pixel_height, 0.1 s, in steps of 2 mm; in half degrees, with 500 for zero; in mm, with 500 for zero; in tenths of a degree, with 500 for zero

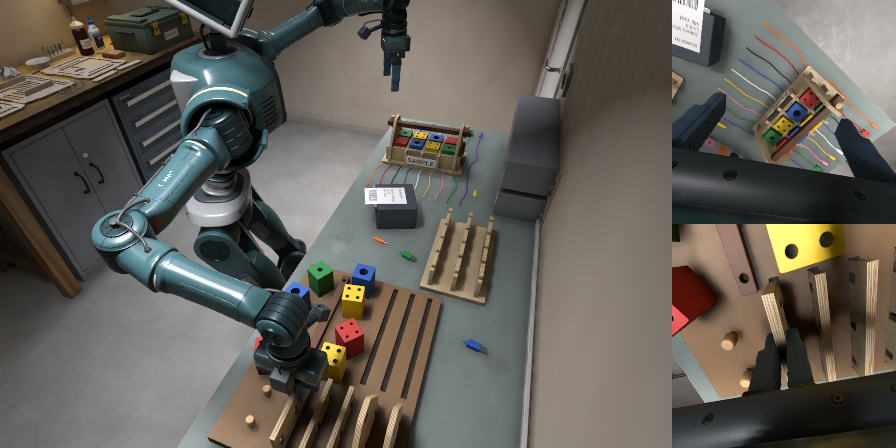R -91 685 354, 0 100 -1, 93 0 -36, 8. L 142 436 1148, 0 100 0, -8 0 100, 110. Base. Camera 1599, -2 65 76, 100 3 0

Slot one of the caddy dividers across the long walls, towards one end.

R297376477500499500492 L390078581 B500500500
